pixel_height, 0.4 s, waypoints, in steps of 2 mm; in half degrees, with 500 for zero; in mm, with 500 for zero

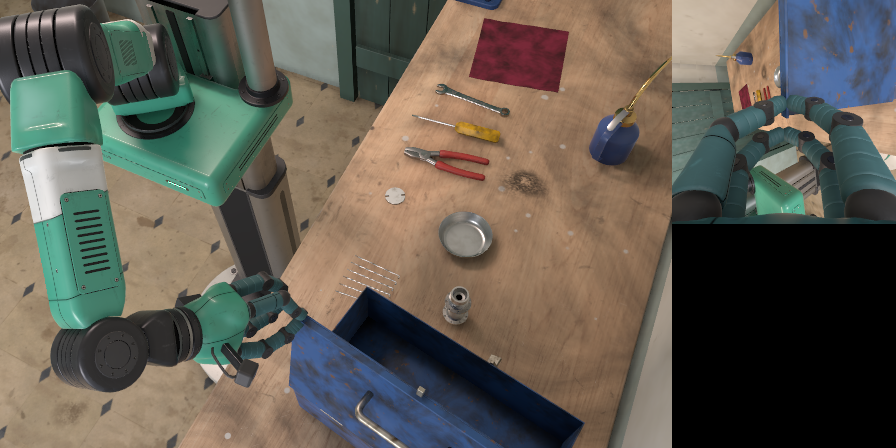R -103 741 336, 66 61 45, -37 78 -51, 0, tips 18 -4 145, 18 9 146, -18 4 146, -18 -5 145. Camera 1941, -5 85 53, 100 6 0

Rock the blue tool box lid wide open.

R258343600524506478500t500524485i500464476m500466475r500533477
